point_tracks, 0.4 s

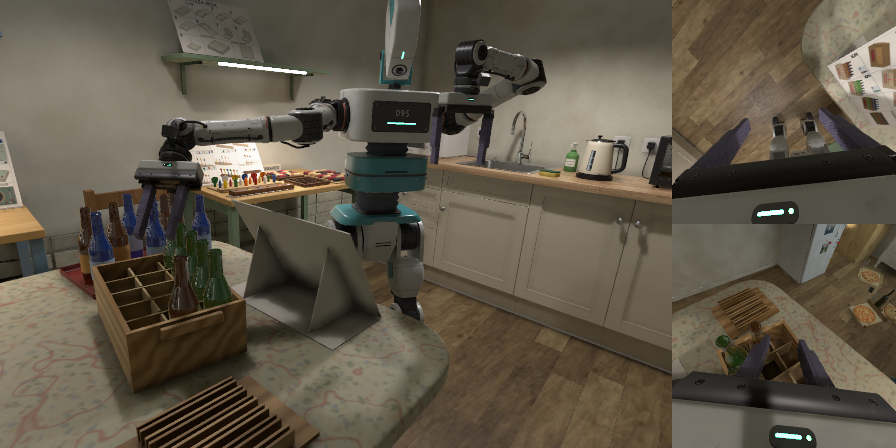R -366 18 796, -2 88 -48, -100 -3 -1, 51. L 323 -171 1043, -4 96 28, -96 4 -27, 128. Base. Camera 1250, 4 -96 -28
0: (167.3, 182.5, 0.854)
1: (171.8, 232.2, 0.797)
2: (136.2, 231.2, 0.796)
10: (463.0, 111.3, 1.009)
11: (432.0, 158.4, 1.023)
12: (481.3, 158.5, 1.063)
base: (0.000, 0.000, 0.000)

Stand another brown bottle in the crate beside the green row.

0: (155.4, 177.2, 0.916)
1: (144.5, 223.5, 0.852)
2: (118.1, 219.7, 0.872)
10: (463.1, 111.3, 1.009)
11: (432.1, 158.4, 1.023)
12: (481.3, 158.5, 1.063)
